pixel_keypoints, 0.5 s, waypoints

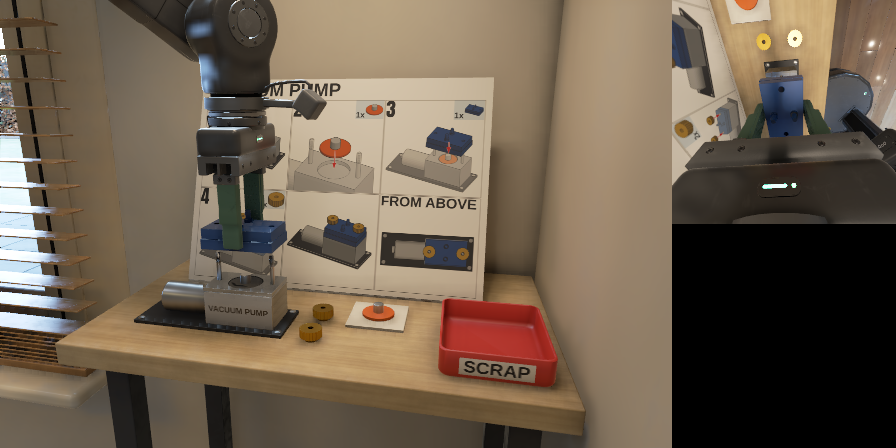R -107 8 582, 1 97 26, -23 25 -94, 53. Camera 273, 0 -97 -26

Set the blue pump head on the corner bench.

R475332414484492415468513422
